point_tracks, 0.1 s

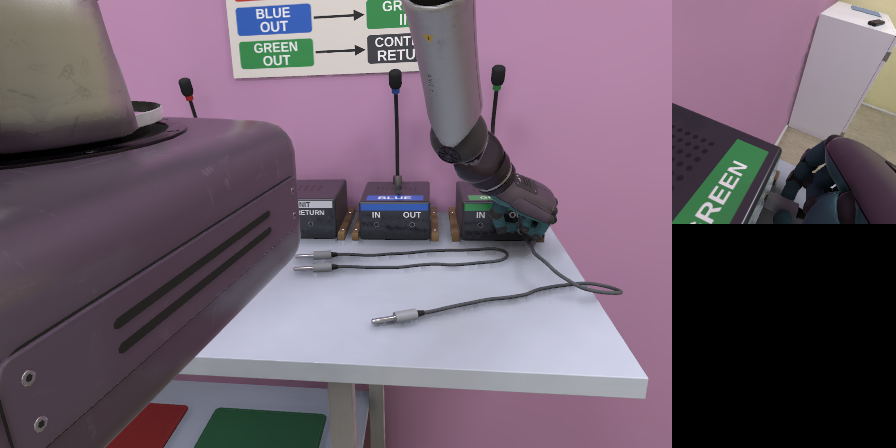R 297 17 872, 9 73 68, 99 -2 -10, 1, tips 18 35 105, 18 57 107, 7 45 63, -10 43 56, -22 42 51. Base. Camera 328, -5 -95 -32
0: (531.7, 175.0, 0.791)
1: (513.0, 233.9, 0.873)
2: (526.6, 233.7, 0.871)
3: (0.018, 0.035, 0.105)
4: (0.018, 0.057, 0.107)
5: (0.007, 0.045, 0.063)
6: (-0.010, 0.043, 0.056)
7: (-0.022, 0.042, 0.051)
base: (0.000, 0.000, 0.000)

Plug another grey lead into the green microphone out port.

0: (530.1, 173.2, 0.797)
1: (511.9, 231.8, 0.880)
2: (524.6, 231.5, 0.878)
3: (0.021, 0.051, 0.097)
4: (0.022, 0.042, 0.098)
5: (0.007, 0.045, 0.062)
6: (-0.010, 0.043, 0.055)
7: (-0.022, 0.042, 0.050)
